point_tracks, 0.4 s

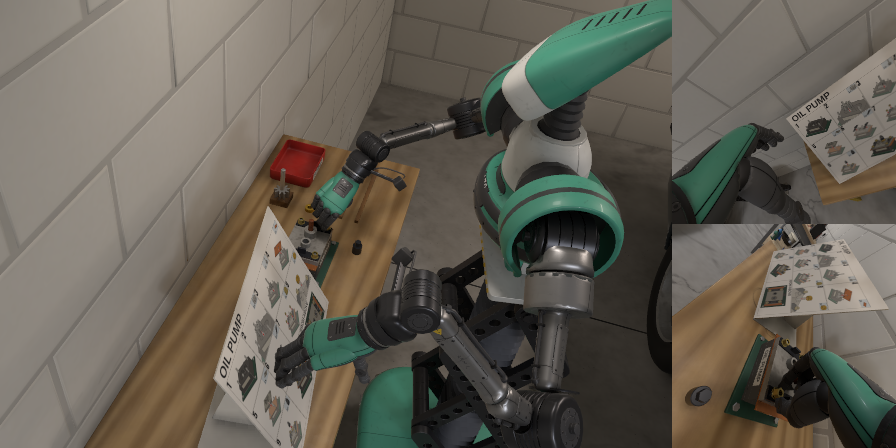R -24 1 1559, -37 58 72, -47 55 -69, 0, tips 12 37 123, 17 57 123, 7 44 69, -10 41 62, -21 40 55. L -17 215 943, -11 74 67, 99 14 0, 96, tips 15 12 123, 21 -106 124, 4 -106 125, -13 -107 122, -28 -104 102. Base. Camera 1132, 11 -74 -67
0: (343.9, 193.0, 1.472)
1: (327.0, 221.3, 1.566)
2: (323.0, 225.9, 1.552)
3: (0.012, 0.037, 0.123)
4: (0.017, 0.057, 0.123)
5: (0.007, 0.044, 0.069)
6: (-0.010, 0.041, 0.062)
7: (-0.021, 0.040, 0.055)
10: (332.0, 317.6, 0.863)
11: (362.8, 375.7, 0.943)
12: (284.1, 364.6, 0.943)
13: (0.015, 0.012, 0.123)
14: (0.021, -0.106, 0.124)
15: (0.004, -0.106, 0.125)
16: (-0.013, -0.107, 0.122)
17: (-0.028, -0.104, 0.102)
base: (0.000, 0.000, 0.000)

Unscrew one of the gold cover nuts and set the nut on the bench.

0: (346.8, 188.1, 1.487)
1: (325.7, 221.6, 1.565)
2: (326.5, 227.2, 1.551)
3: (0.017, 0.052, 0.117)
4: (0.018, 0.044, 0.119)
5: (0.007, 0.044, 0.065)
6: (-0.010, 0.042, 0.058)
7: (-0.021, 0.041, 0.053)
10: (332.4, 318.0, 0.863)
11: (363.1, 376.1, 0.943)
12: (284.5, 364.9, 0.943)
